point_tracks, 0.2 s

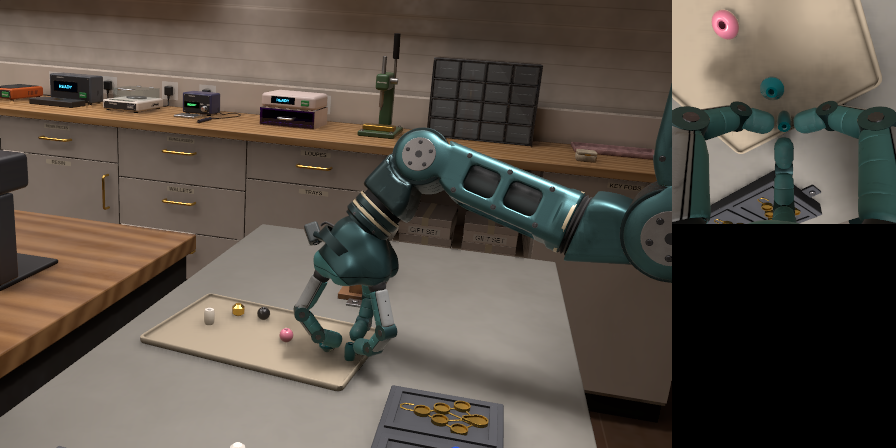R 18 149 831, -6 96 27, 99 3 13, 21, tips 0 -19 136, 16 9 136, -16 9 136. Camera 1265, 6 -96 -27
0: (356.3, 252.1, 0.799)
1: (332.6, 346.1, 0.828)
2: (366.2, 346.2, 0.833)
3: (0.000, -0.019, 0.136)
4: (0.016, 0.009, 0.136)
5: (-0.016, 0.009, 0.136)

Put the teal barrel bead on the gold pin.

0: (355.8, 261.3, 0.801)
1: (332.0, 354.5, 0.831)
2: (365.6, 354.6, 0.836)
4: (0.016, 0.010, 0.136)
